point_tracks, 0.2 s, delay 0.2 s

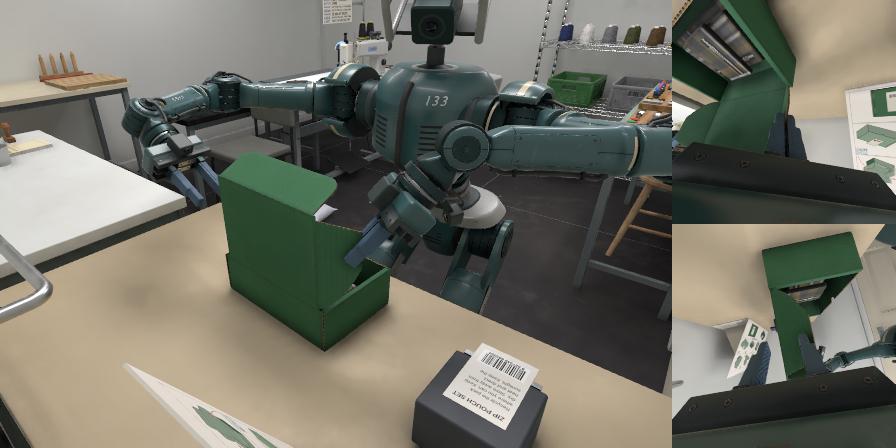R -229 -54 785, 67 70 -22, 62 -37 69, 40. L 26 44 623, -66 70 27, 13 46 -88, 2. Base. Camera 501, -1 -88 -47
0: (168.5, 148.3, 0.812)
1: (193.6, 198.3, 0.765)
2: (221.1, 187.5, 0.806)
10: (412.5, 193.7, 0.591)
11: (354.4, 258.3, 0.614)
12: (351.8, 250.2, 0.633)
base: (0.000, 0.000, 0.000)

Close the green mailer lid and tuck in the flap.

0: (187.0, 155.0, 0.777)
1: (214.2, 208.0, 0.729)
2: (241.9, 196.2, 0.770)
10: (412.1, 194.2, 0.591)
11: (354.1, 258.4, 0.615)
12: (351.8, 251.1, 0.632)
